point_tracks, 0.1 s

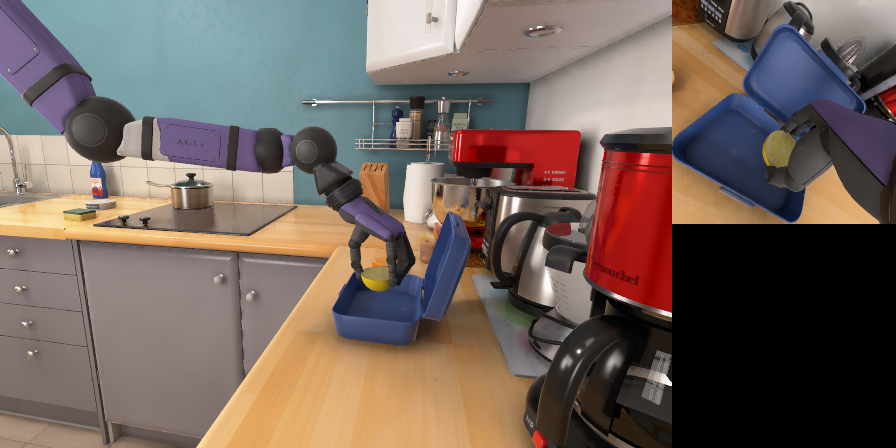R 76 84 650, -1 97 22, 97 6 -23, 49, tips 15 14 122, 21 78 123, 4 77 123, -12 71 120, -27 73 108. Base. Camera 1210, 1 -97 -22
0: (382.3, 203.1, 0.623)
1: (359.6, 270.6, 0.658)
2: (399.8, 274.4, 0.642)
3: (0.015, 0.014, 0.122)
4: (0.021, 0.078, 0.123)
5: (0.004, 0.077, 0.123)
6: (-0.012, 0.071, 0.120)
7: (-0.027, 0.073, 0.108)
base: (0.000, 0.000, 0.000)

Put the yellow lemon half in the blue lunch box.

0: (383.4, 218.8, 0.628)
1: (365.0, 285.4, 0.661)
2: (396.4, 288.7, 0.649)
3: (0.015, 0.025, 0.120)
4: (0.021, 0.070, 0.122)
5: (0.004, 0.073, 0.122)
6: (-0.012, 0.070, 0.120)
